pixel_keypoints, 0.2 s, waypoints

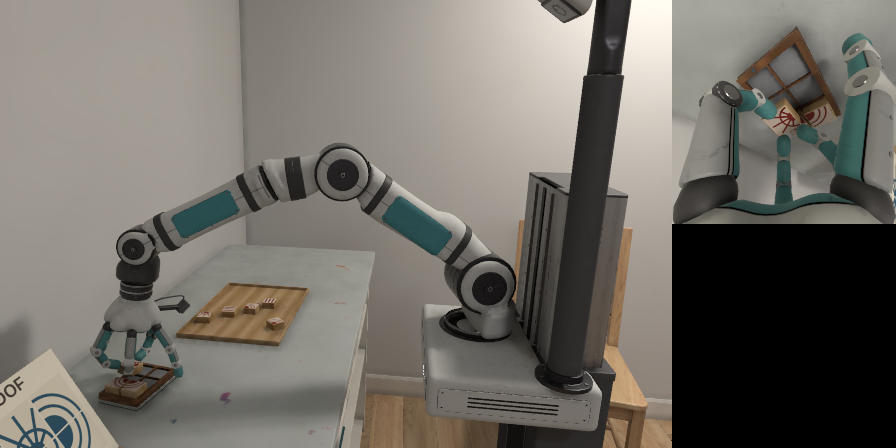R -413 283 986, -16 97 18, -28 13 -95, 33, tips 0 -27 133, 93 -30 143, 14 19 133, -14 19 133, -93 -30 143. Base. Camera 566, 1 -97 -24

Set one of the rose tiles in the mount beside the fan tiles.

R300631501301709495287720510t500505497i500500500m500496498r500496498l500500500 B500500500
